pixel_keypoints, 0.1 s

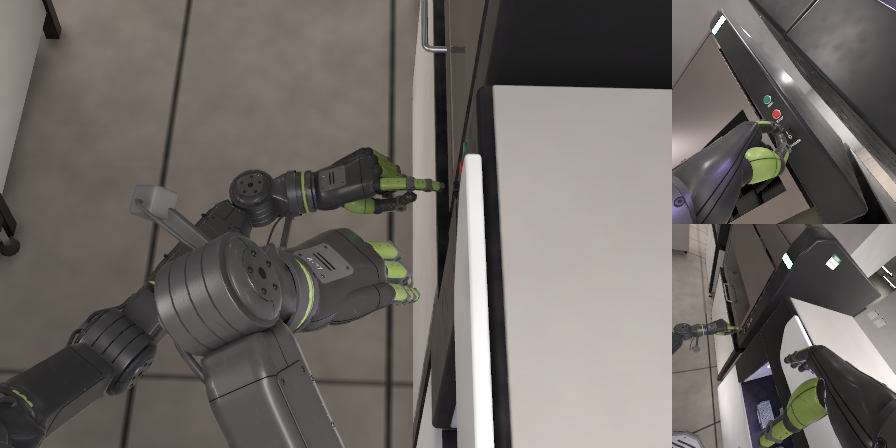R -8 75 862, 1 52 86, 73 -59 35, 96, tips 15 -12 123, 21 106 124, 4 106 125, -13 107 122, -28 104 102. L 107 -34 1449, 87 20 45, -49 47 73, 0, tips 33 -78 95, 29 -110 122, 5 -40 64, -10 -37 59, -22 -37 55. Camera 2241, -1 -51 -86

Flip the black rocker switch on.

R488525500439694500539569500 L510437500578469500585459500t500499500m500500500r500500500l500500500
